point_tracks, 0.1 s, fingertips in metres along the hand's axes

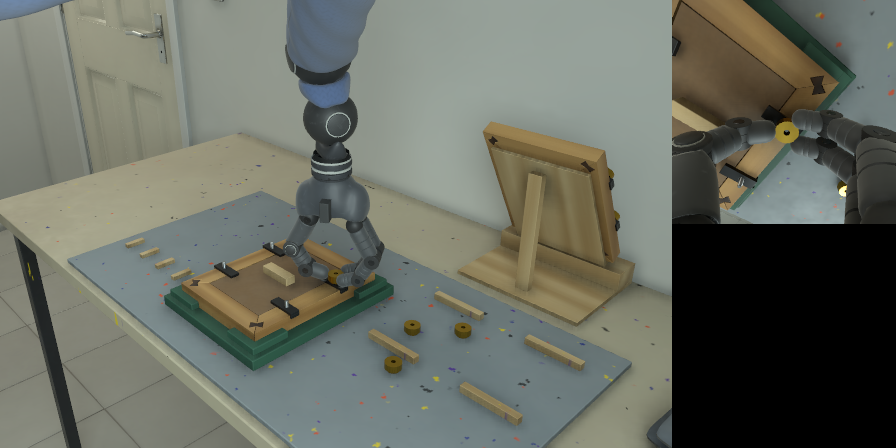R -3 86 1072, 2 89 45, 97 9 -22, 15, tips 0 -20 160, 15 17 161, -15 18 161. Base. Camera 614, -1 -90 -44
0: (331.6, 208.6, 1.018)
1: (322.5, 276.1, 1.076)
2: (344.0, 278.5, 1.068)
3 thumb: (0.000, -0.020, 0.160)
4 index: (0.015, 0.017, 0.161)
5 middle: (-0.015, 0.018, 0.161)
base: (0.000, 0.000, 0.000)

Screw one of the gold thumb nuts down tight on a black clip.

0: (332.3, 209.0, 1.018)
1: (324.5, 276.0, 1.077)
2: (343.1, 279.5, 1.067)
3 thumb: (0.000, -0.018, 0.157)
4 index: (0.015, 0.015, 0.159)
5 middle: (-0.015, 0.016, 0.159)
